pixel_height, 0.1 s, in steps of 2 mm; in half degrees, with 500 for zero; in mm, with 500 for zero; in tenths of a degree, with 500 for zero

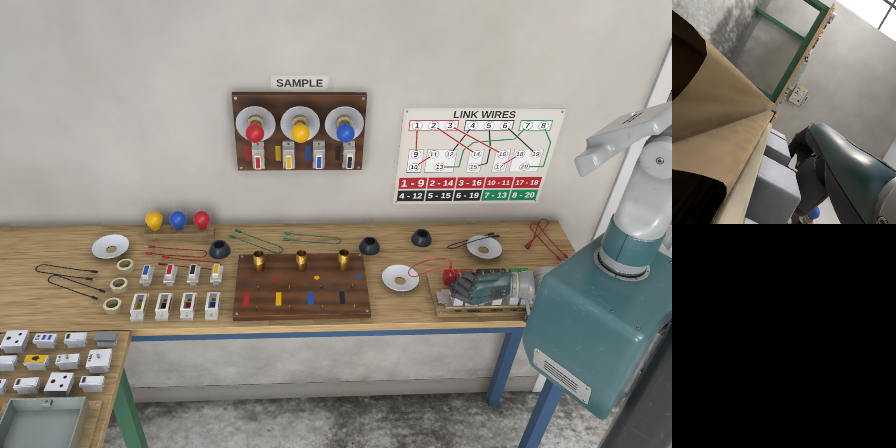R 320 1001 1042, -69 17 70, -72 -1 -70, 0, tips 16 39 106, 19 52 108, 7 45 63, -10 43 56, -22 42 51. Base. Camera 1916, 2 63 78, 100 -3 0

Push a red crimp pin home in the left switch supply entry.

R452278457495500495500t502501498i500501497m500498508r500498507l501498506 B500500500
